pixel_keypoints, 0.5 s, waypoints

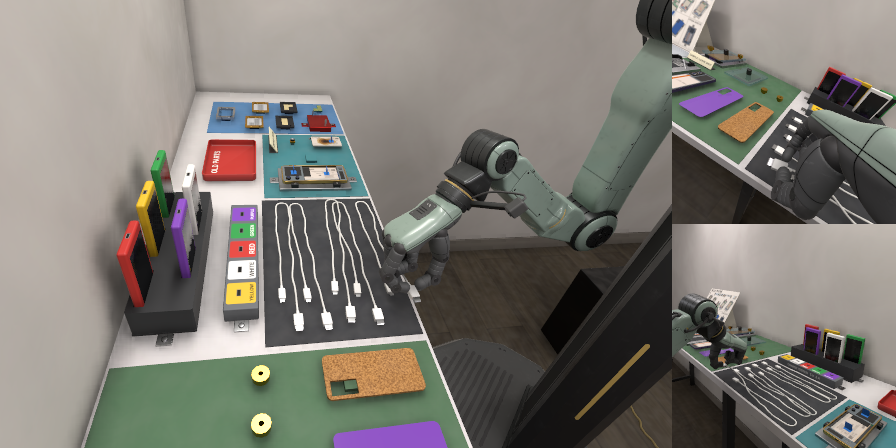R 127 114 670, -5 92 38, -96 7 -28, 3, tips 22 39 129, 24 69 131, 8 54 78, -14 51 69. Base. Camera 532, 9 -79 -61

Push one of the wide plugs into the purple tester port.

R563455493531531527525533519t502512495i502489494m500500499r500500499 B500500500
